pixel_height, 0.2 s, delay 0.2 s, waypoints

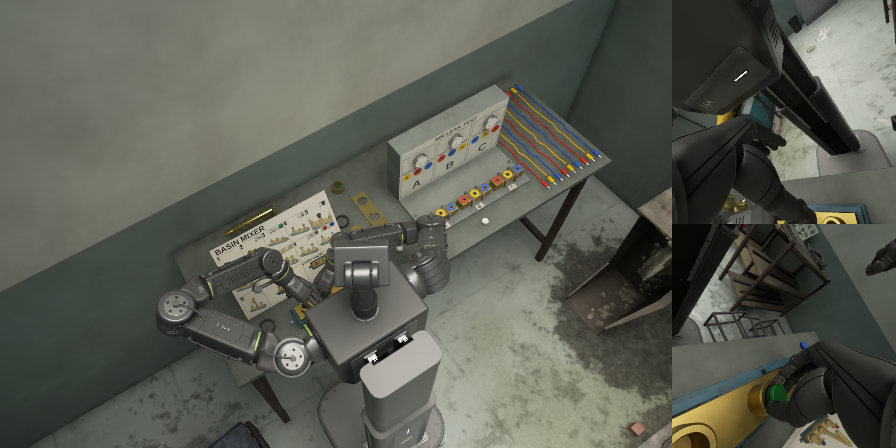R -158 1616 726, -15 99 8, -50 -1 -87, 17, tips 13 24 105, 20 53 105, 5 54 105, -9 36 47, -18 35 43. L -221 1473 625, 0 100 1, -85 -1 52, 78, tips 12 7 104, 18 -82 106, 4 -85 105, -10 -85 102, -24 -85 87. Base. Camera 1692, -7 85 52, 100 8 0

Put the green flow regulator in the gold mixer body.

R326290077500500498505t500497500i500503500m500503500r500500500l500500500 L301302219499500500499t501501500i500497499m500500500r500500500l500500500 B500500500
